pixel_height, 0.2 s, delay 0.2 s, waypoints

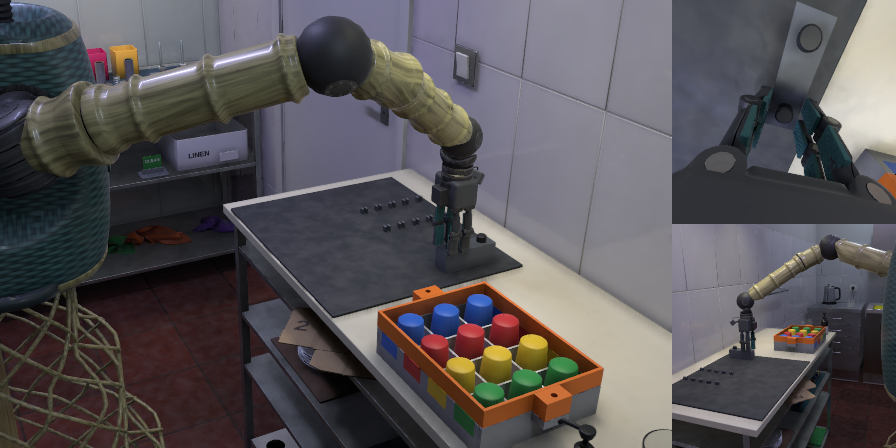R 250 769 1513, 0 100 0, 46 0 -89, 39. Base. Camera 841, 0 44 90, 100 -1 0

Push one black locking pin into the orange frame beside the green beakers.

R450240071500499500461 B500500500
